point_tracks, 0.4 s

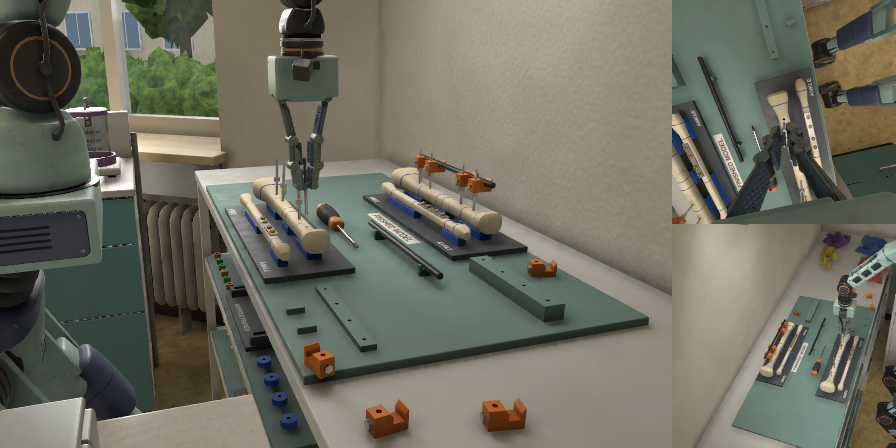R -48 -75 954, 1 96 29, -95 10 -29, 11. Base. Camera 357, 0 -96 -29
0: (302.5, 97.2, 0.919)
1: (313.7, 174.4, 0.959)
2: (294.9, 175.8, 0.950)
base: (0.000, 0.000, 0.000)

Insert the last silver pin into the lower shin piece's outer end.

0: (302.5, 102.4, 0.921)
1: (312.3, 179.2, 0.960)
2: (296.4, 180.5, 0.953)
